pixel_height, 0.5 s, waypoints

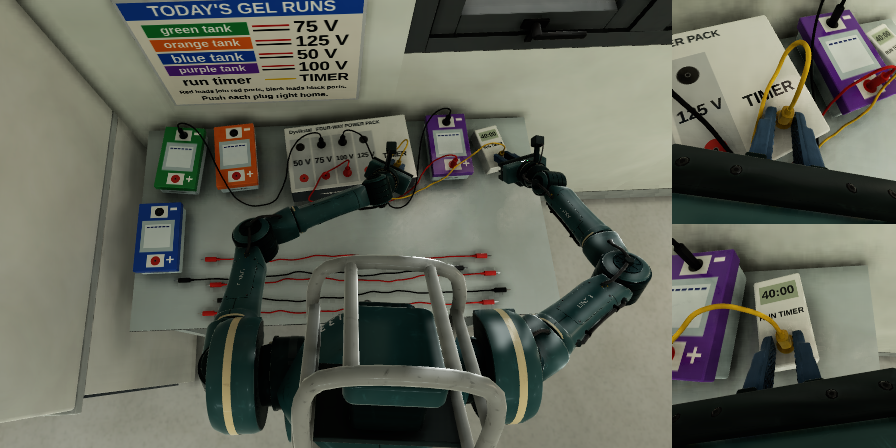R 477 1124 560, -21 69 69, 96 0 29, 21. L 169 1086 513, 33 70 63, 88 1 -47, 19. Base. Camera 1193, 0 95 30, 100 0 0

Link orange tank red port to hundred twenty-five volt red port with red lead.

R506156087498498497500 L394167127498501503502 B500500500
